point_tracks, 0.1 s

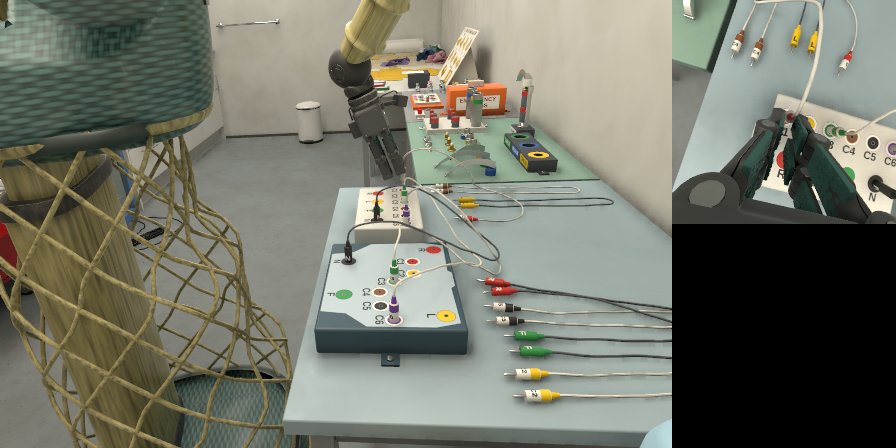R 123 -124 996, 41 83 37, -9 44 -89, 11. Base. Camera 424, -7 -90 -43
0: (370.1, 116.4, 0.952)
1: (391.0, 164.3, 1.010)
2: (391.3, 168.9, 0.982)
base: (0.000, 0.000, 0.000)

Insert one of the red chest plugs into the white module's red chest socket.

0: (370.0, 117.1, 0.952)
1: (391.0, 165.8, 1.005)
2: (391.1, 168.8, 0.987)
